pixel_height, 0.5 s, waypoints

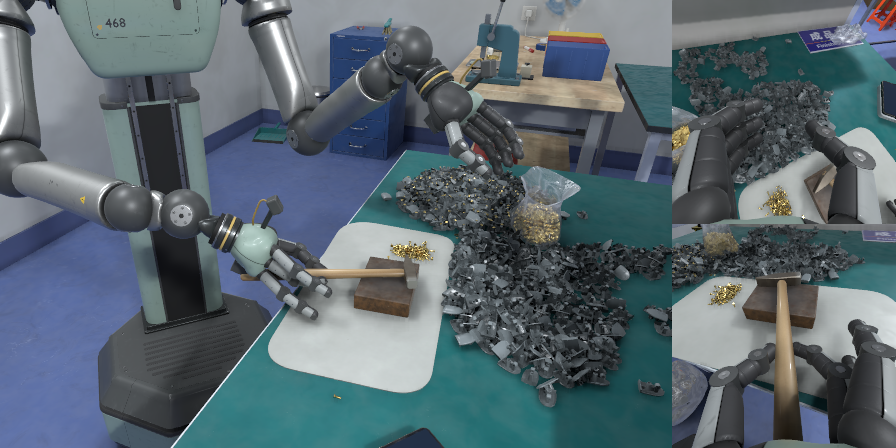R -26 466 696, 89 46 -2, 0 -3 -100, 13, tips 0 -16 144, 23 78 145, 0 15 146, -23 78 145. L 249 286 740, 55 62 -56, -70 -2 -71, 49, tips 0 34 145, 23 -32 147, 0 -33 147, -23 -33 147. Camera 501, 0 47 88, 100 -1 0

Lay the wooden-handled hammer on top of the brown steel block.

R317276029500500500487t500521490i500499500m500470485r500499500 L494162215500500500501t500500500i500500500m500500500r500500500
